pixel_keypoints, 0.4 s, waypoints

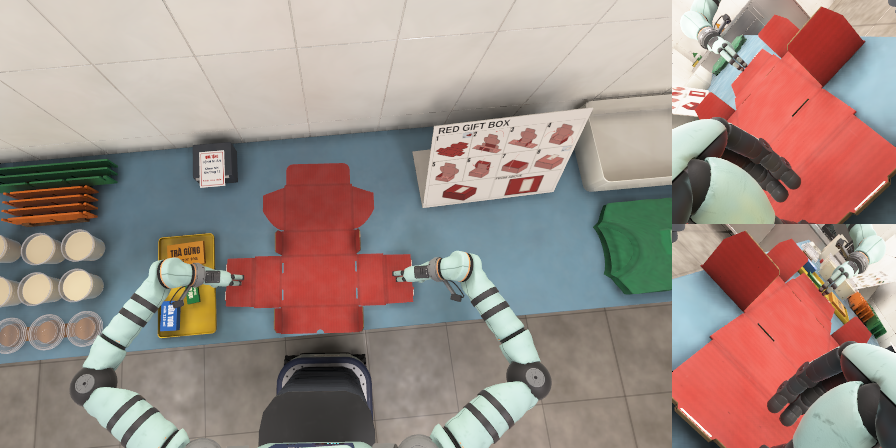R 204 159 1146, -16 21 96, -99 -2 -16, 28, tips 12 16 106, 18 57 105, 3 57 105. L -305 171 1147, 17 21 96, -99 6 16, 26, tips 12 -18 105, 18 -56 105, 3 -57 105. Base. Camera 1990, 0 -21 -98

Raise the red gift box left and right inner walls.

R580573496572578495561578498t501520495i500500500m500500500 L378580496392585496403584497t501482496i500500500m500500500 B499500500
